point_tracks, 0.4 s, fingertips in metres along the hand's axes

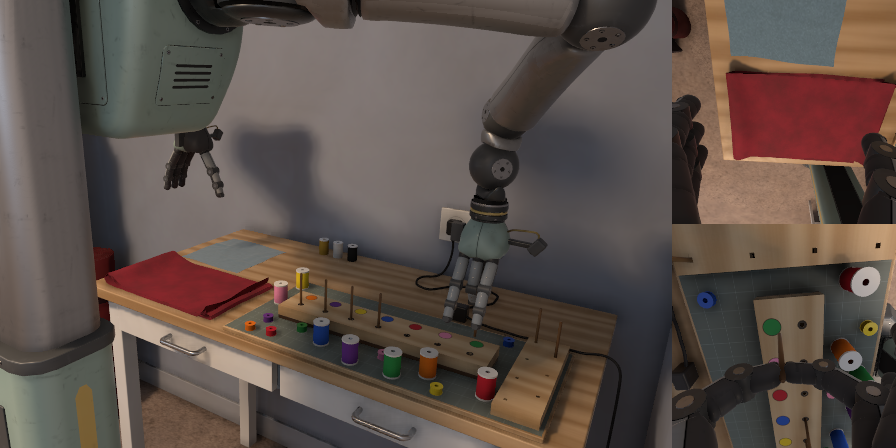R 242 132 919, -3 96 27, -51 21 -83, 0, tips 0 -10 128, 23 88 140, 0 7 130, -23 89 140. L -335 -90 1297, -3 96 28, 85 18 -50, 126, tips 0 76 145, 23 -74 147, 0 -74 147, -23 -74 147. Base. Camera 501, 3 -96 -28
0: (485.1, 233.0, 0.887)
1: (479.2, 298.8, 0.927)
2: (475.7, 302.7, 0.911)
3 thumb: (0.000, -0.010, 0.128)
4 index: (0.023, 0.088, 0.140)
5 middle: (0.000, 0.007, 0.130)
6 ring: (-0.023, 0.089, 0.140)
10: (193.2, 135.0, 1.264)
11: (217.7, 189.8, 1.261)
12: (173.9, 181.1, 1.334)
13 thumb: (0.000, 0.076, 0.145)
14 index: (0.023, -0.074, 0.147)
15 middle: (0.000, -0.074, 0.147)
16 ring: (-0.023, -0.074, 0.147)
base: (0.000, 0.000, 0.000)

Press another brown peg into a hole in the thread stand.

0: (425.2, 229.1, 0.913)
1: (420.8, 294.3, 0.950)
2: (416.4, 297.6, 0.933)
3 thumb: (0.000, 0.007, 0.115)
4 index: (0.023, 0.078, 0.145)
5 middle: (0.000, -0.021, 0.106)
10: (193.3, 134.7, 1.264)
11: (217.8, 189.5, 1.261)
12: (174.0, 180.9, 1.334)
